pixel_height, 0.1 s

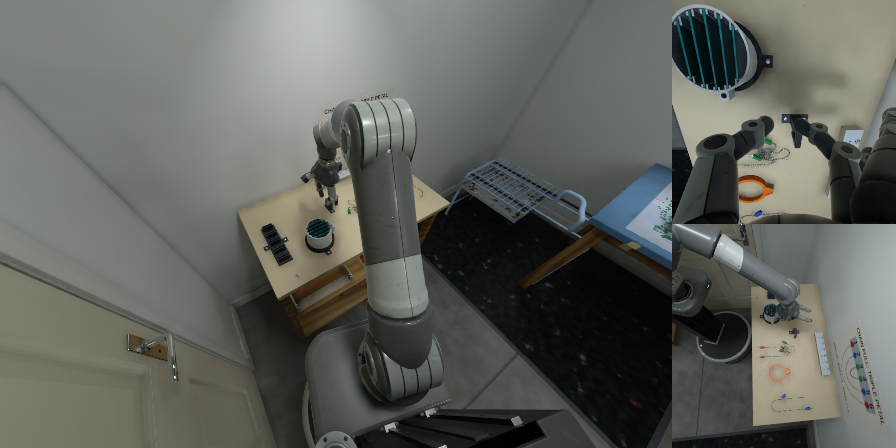R -47 645 679, -8 100 5, -52 -8 85, 26, tips 0 -26 176, 30 124 157, 0 24 179, -30 121 160. Camera 777, 0 77 64, 100 0 0

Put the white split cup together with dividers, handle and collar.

R328190121498500500501t500500500m500500500r500505496
